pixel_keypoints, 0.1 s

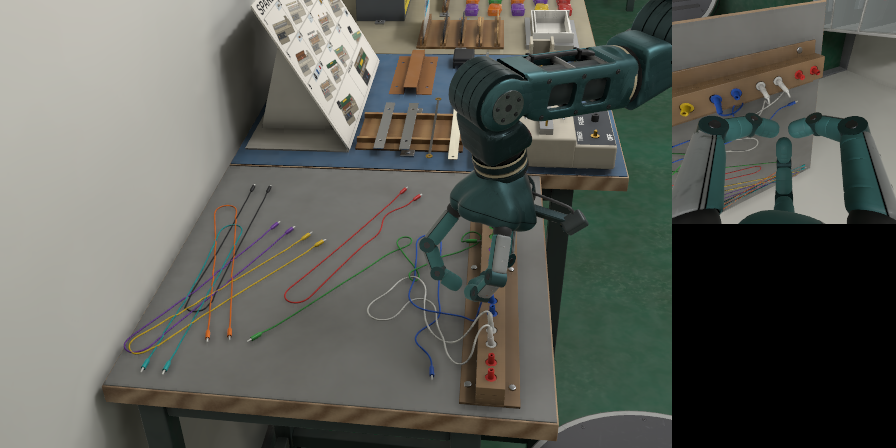R 151 82 953, -25 93 25, -71 0 -70, 13, tips 0 -15 136, 13 7 136, -13 7 136. Base. Camera 677, -6 -84 -54

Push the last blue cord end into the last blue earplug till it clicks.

R647465490622606496615619483t500500500i500500500m500500500 B500500500
